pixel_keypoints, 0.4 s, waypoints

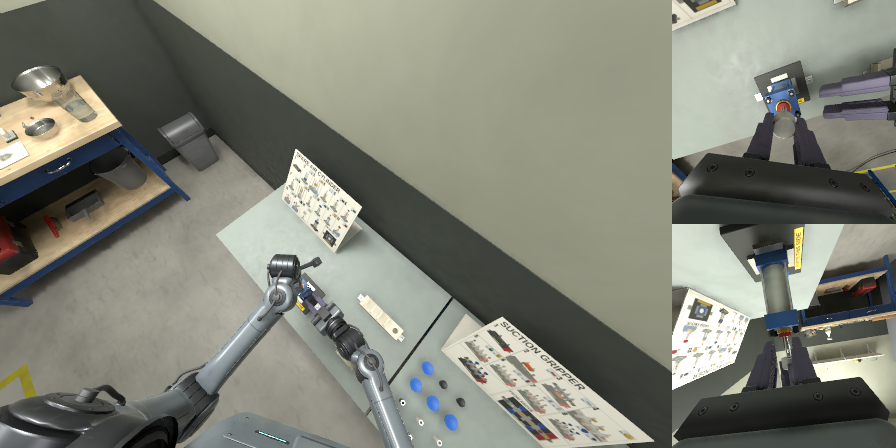R -86 274 807, -62 -40 67, -73 62 -30, 24. L -138 210 796, 0 44 90, 26 86 -43, 30. Base. Head 15 64. Camera 1032, 0 -44 -90

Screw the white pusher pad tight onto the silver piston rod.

R496646500 L455576513462595514460579508 E500500
